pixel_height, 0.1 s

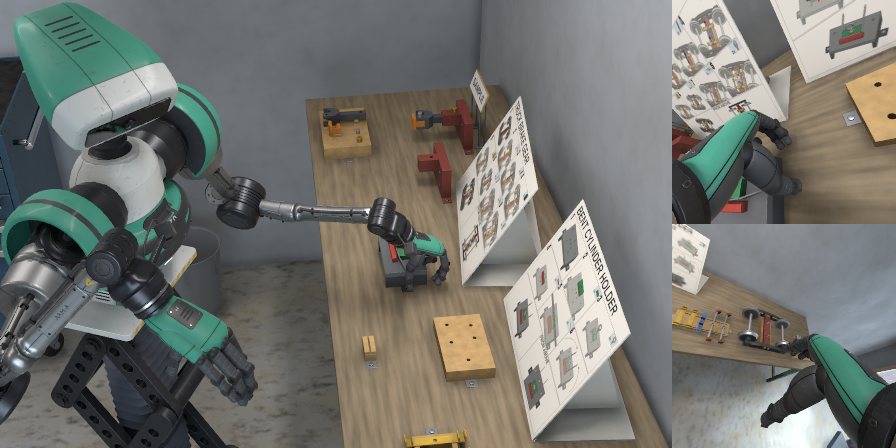R -213 937 1002, 0 100 0, 94 0 -34, 96, tips 15 -12 123, 21 106 124, 4 106 125, -13 107 122, -28 104 102. L 146 1389 1773, 0 100 0, -93 0 -38, 50, tips 12 -1 124, 24 -65 125, 6 -66 125, -10 -40 66, -21 -39 60. Base. Camera 1425, -3 57 82, 100 4 0

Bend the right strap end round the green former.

R211376487 L438273038500487500481t507446492i500500500m500500500r500500500l500500501 B500500500
